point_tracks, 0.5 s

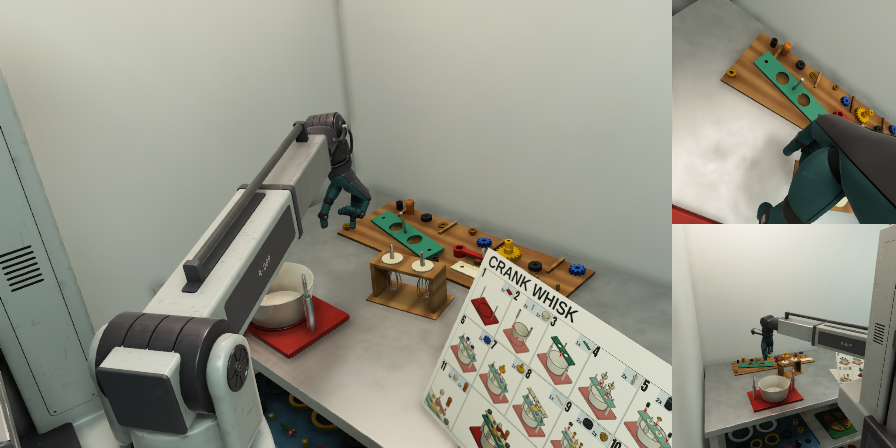R 8 -2 1485, -25 93 25, 79 5 61, 38, tips 15 9 122, 16 87 123, 7 37 87, -9 32 78, -18 32 70. Base. Camera 1701, -11 -88 -47
0: (352.6, 170.4, 1.454)
1: (328.0, 221.3, 1.467)
2: (348.8, 222.7, 1.502)
3: (0.015, 0.009, 0.122)
4: (0.016, 0.087, 0.123)
5: (0.007, 0.037, 0.087)
6: (-0.009, 0.032, 0.078)
7: (-0.018, 0.032, 0.070)
base: (0.000, 0.000, 0.000)

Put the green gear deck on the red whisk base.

0: (377.3, 152.9, 1.508)
1: (366.4, 204.3, 1.542)
2: (380.0, 201.5, 1.564)
3: (0.015, 0.020, 0.122)
4: (0.016, 0.071, 0.123)
6: (-0.009, 0.031, 0.077)
